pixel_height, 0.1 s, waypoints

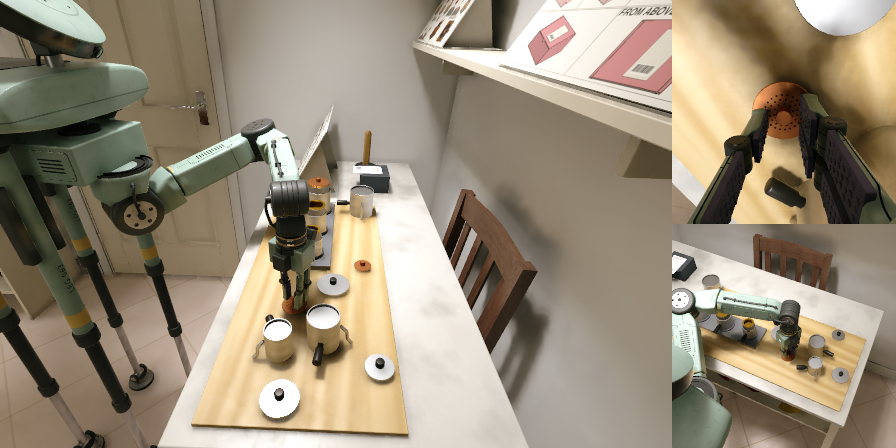R -81 537 573, 0 100 0, 88 0 -48, 26. Base. Camera 584, 1 52 86, 100 -3 0

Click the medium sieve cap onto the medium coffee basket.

R293296039500499500494 B501500500
